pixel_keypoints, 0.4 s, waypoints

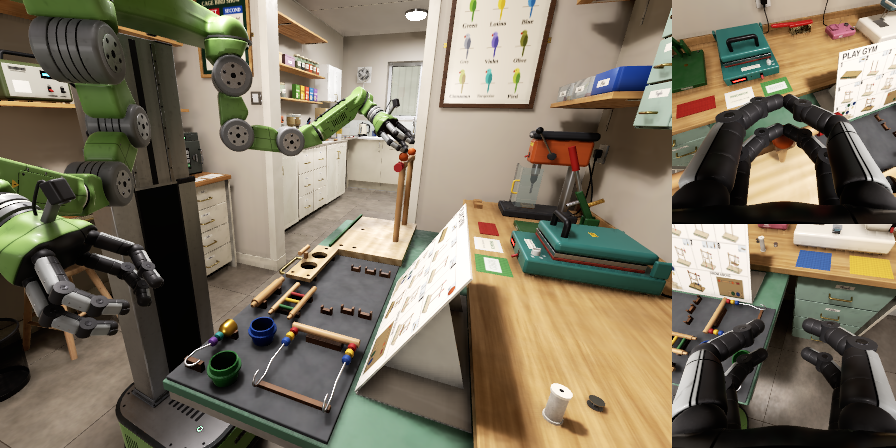R -250 94 371, 80 60 10, -12 32 -94, 39, tips 18 -28 147, 18 27 146, -18 28 146, -18 -27 146. L 240 -267 1032, 60 73 -33, -67 23 -71, 0, tips 19 5 147, 18 -7 147, -18 -7 146, -18 6 146. Base. Camera 462, 3 -94 -33

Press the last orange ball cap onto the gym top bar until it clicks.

R207527500311596494277633506t500500500i500500500m500500500r500500500 L546355504568389505571389505t500497498i500507497m500506498r500496498 B500500500
